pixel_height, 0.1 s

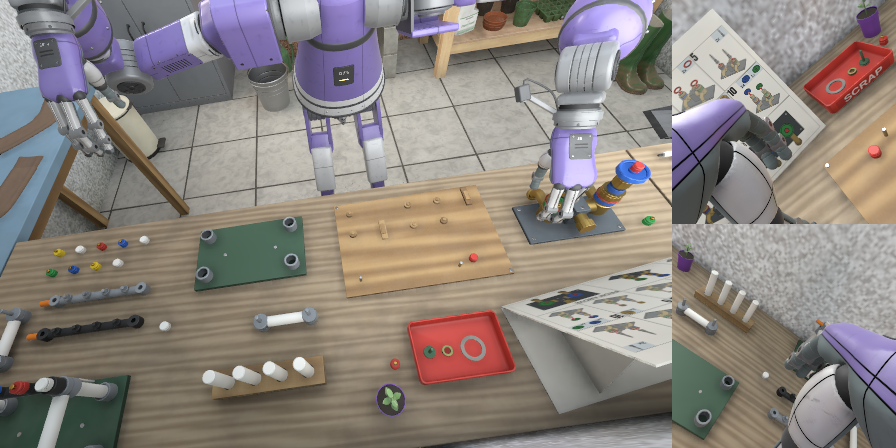R -424 347 442, 0 100 0, 14 0 -99, 96, tips 15 -12 123, 21 106 124, 4 106 125, -13 107 122. L 338 522 355, 1 100 -2, 4 2 100, 58, tips 15 -10 124, 24 -83 125, 6 -83 125, -10 -40 66. Base. Camera 663, -8 85 52, 100 9 0

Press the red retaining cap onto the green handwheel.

R111123317500500500500 L514218104499500500501t500500500i500500500m500500500r500500500 B500500500
